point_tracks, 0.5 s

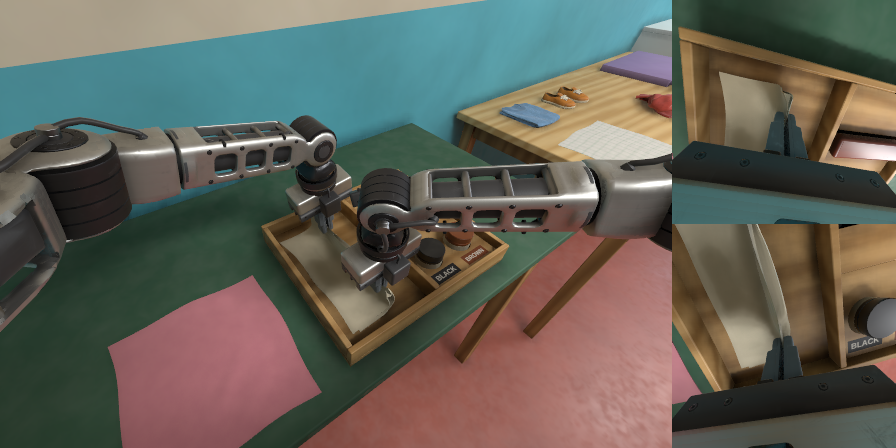R 73 100 520, 7 61 79, 83 -48 29, 3. L -22 2 623, 8 61 79, 83 -48 29, 3. Base. Camera 482, 0 -72 -69
0: (380.8, 242.6, 0.425)
1: (372.3, 285.1, 0.517)
2: (382.8, 278.0, 0.523)
10: (317.2, 182.3, 0.528)
11: (329.2, 221.3, 0.626)
12: (319.6, 226.8, 0.619)
base: (0.000, 0.000, 0.000)

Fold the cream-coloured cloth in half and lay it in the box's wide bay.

0: (389.0, 245.8, 0.443)
1: (380.1, 285.8, 0.535)
2: (388.9, 279.7, 0.541)
10: (326.1, 186.8, 0.546)
11: (336.9, 223.5, 0.645)
12: (326.7, 229.4, 0.638)
